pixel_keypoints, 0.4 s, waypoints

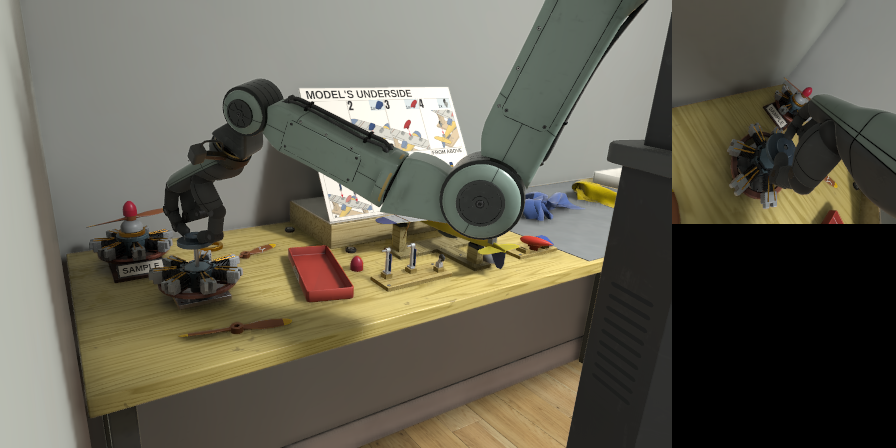R -237 27 852, -4 95 32, -80 -22 55, 15, tips 23 33 129, 23 79 131, 8 54 76, -14 52 67. Camera 1196, 2 -95 -31

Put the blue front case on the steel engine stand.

R356427504364533508356528499t501511495i502489495m500500500r500499500
